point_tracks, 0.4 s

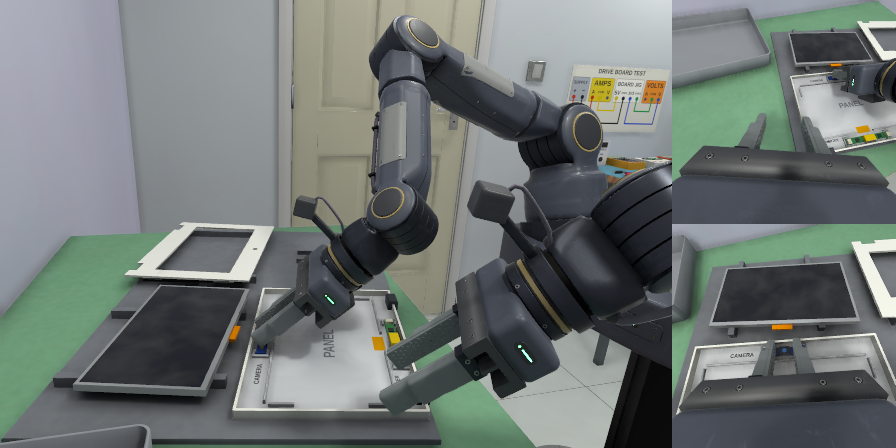R -91 133 582, -76 62 17, -4 -32 95, 25. L 56 128 388, -76 56 34, 20 -30 93, 50. Camera 341, 4 -95 -31
0: (335.7, 270.2, 0.561)
1: (262.1, 336.3, 0.561)
2: (265.7, 317.6, 0.603)
10: (526.4, 303.0, 0.347)
11: (402.6, 350.2, 0.421)
12: (397.0, 400.4, 0.355)

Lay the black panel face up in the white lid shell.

0: (328.2, 245.2, 0.565)
1: (253.4, 315.7, 0.552)
2: (260.2, 290.4, 0.618)
10: (457.2, 299.1, 0.363)
11: (347.8, 344.2, 0.436)
12: (336.0, 394.4, 0.370)
